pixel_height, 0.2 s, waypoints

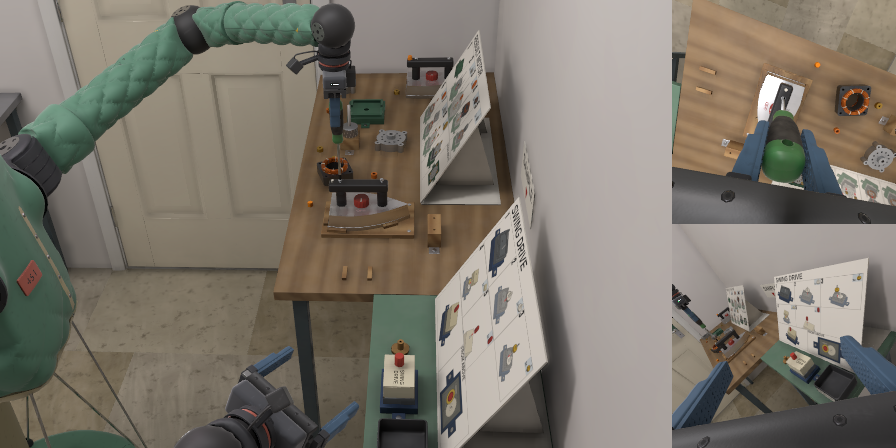R -69 834 758, 58 22 78, 73 27 -63, 110. L -47 865 1551, -3 100 1, -2 -1 100, 31. Base. Camera 1151, -3 60 80, 100 5 0

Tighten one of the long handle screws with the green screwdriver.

R315382317500500500500 L334115289499461499490 B500500500
